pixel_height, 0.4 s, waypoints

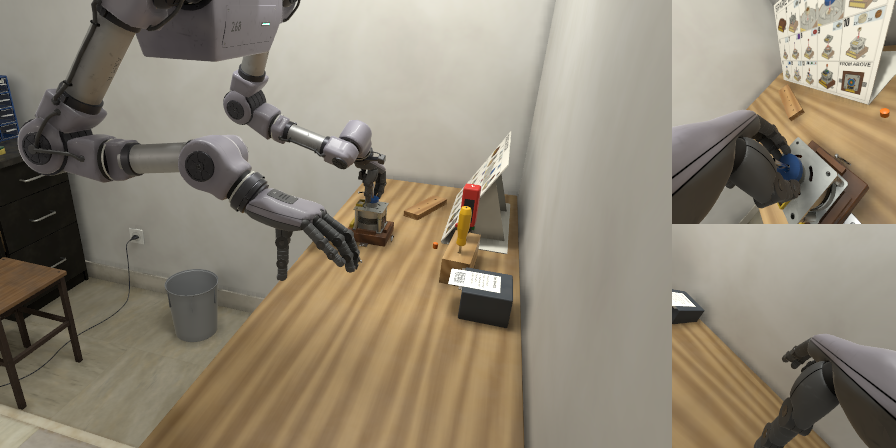R -19 371 665, 31 93 -18, 93 -34 -16, 96, tips 15 -12 123, 26 105 124, 5 106 125, -16 106 122, -40 102 103. L 125 528 1380, -3 100 -1, -55 -2 -84, 35, tips 15 -22 125, 23 -72 125, 5 -72 126, -12 -41 59, -27 -39 54. Base. Camera 658, 1 41 91, 100 -3 0

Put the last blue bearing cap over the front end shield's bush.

L372197124500500500485t501494499i500502500m500504499r500501501l500500500 B500500500
